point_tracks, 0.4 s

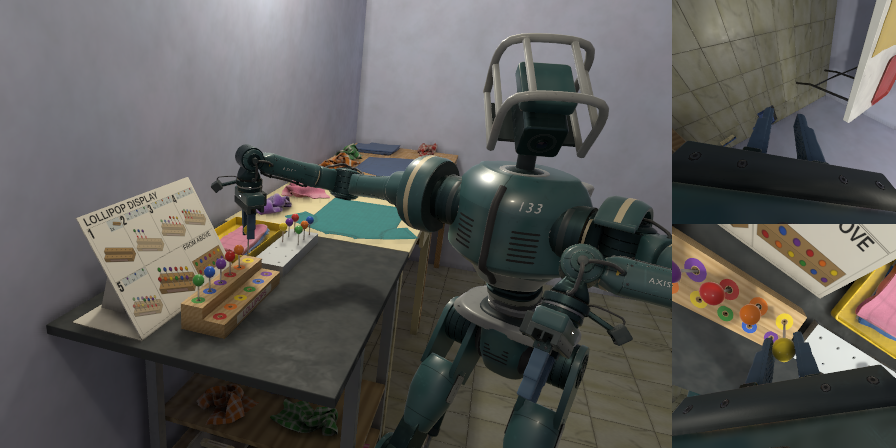R -239 24 1445, -7 94 33, -46 -32 83, 25. L 290 251 795, -44 89 -14, -50 -37 -78, 28. Base. Camera 659, 7 -94 -33
0: (248.1, 189.3, 1.406)
1: (250.3, 234.5, 1.427)
2: (245.0, 228.9, 1.464)
10: (558.6, 317.5, 0.811)
11: (524.8, 388.5, 0.776)
12: (531.8, 392.5, 0.813)
base: (0.000, 0.000, 0.000)

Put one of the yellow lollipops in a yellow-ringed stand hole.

0: (248.1, 190.4, 1.408)
1: (250.0, 235.2, 1.430)
2: (245.2, 230.2, 1.464)
10: (558.5, 317.4, 0.811)
11: (524.8, 388.4, 0.776)
12: (531.9, 392.4, 0.813)
